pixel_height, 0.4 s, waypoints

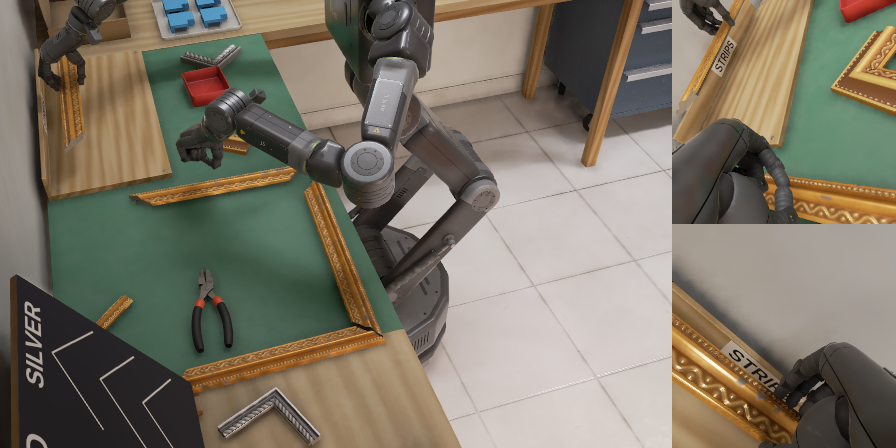R -640 997 1548, -5 99 9, -95 -2 -33, 40, tips 15 15 124, 20 69 127, 4 69 126, -13 66 122, -28 87 110. L -279 1038 1287, -1 100 0, 79 1 -61, 0, tips 17 -39 106, 19 -51 107, 7 -44 68, -10 -42 60, -22 -40 55. Base. Camera 1109, 0 69 73, 100 0 0

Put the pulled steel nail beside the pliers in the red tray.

R069097066500500500485t501541487i500477492m501489497r500494498l500501500 L206165072t500499499i500501499m500500500r500501500l500500499
